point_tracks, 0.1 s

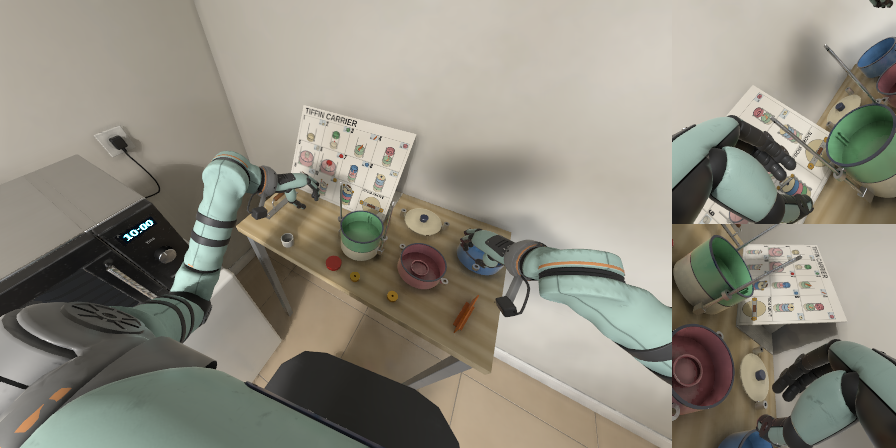R 302 66 489, 23 38 89, -40 -80 45, 24, tips 13 23 103, 18 58 105, 4 61 105. L -69 -59 575, 29 49 82, -78 62 -8, 25, tips 13 -20 104, 17 -58 105, 3 -58 105. Base. Head 20 47. Camera 593, -1 -66 -75
0: (495.9, 234.9, 0.382)
1: (480.1, 262.3, 0.480)
2: (466.4, 244.9, 0.499)
3: (0.013, 0.023, 0.103)
4: (0.018, 0.058, 0.105)
5: (0.004, 0.061, 0.105)
10: (285.7, 167.9, 0.476)
11: (300.9, 205.5, 0.573)
12: (314.9, 194.8, 0.577)
13: (0.013, -0.020, 0.104)
14: (0.017, -0.058, 0.105)
15: (0.003, -0.058, 0.105)
base: (0.000, 0.000, 0.000)
head: (0.349, 0.824)

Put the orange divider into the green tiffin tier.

0: (493.3, 261.0, 0.387)
1: (480.2, 279.5, 0.486)
2: (467.5, 266.7, 0.502)
3: (0.014, 0.035, 0.100)
4: (0.018, 0.049, 0.103)
5: (0.004, 0.055, 0.104)
10: (266.8, 165.1, 0.475)
11: (284.3, 202.7, 0.574)
12: (297.3, 190.7, 0.581)
head: (0.347, 0.823)
